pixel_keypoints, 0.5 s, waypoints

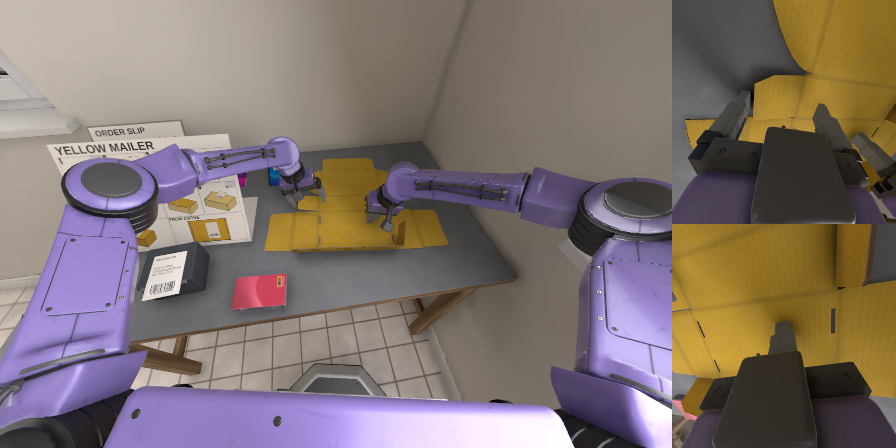R 110 -19 715, -24 40 89, 97 8 22, 0. L -91 -81 746, 23 48 85, 97 -17 -16, 92. Base. Camera 566, 0 -62 -78

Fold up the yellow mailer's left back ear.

R549466519529493515537494517 L454426489490450477460465498
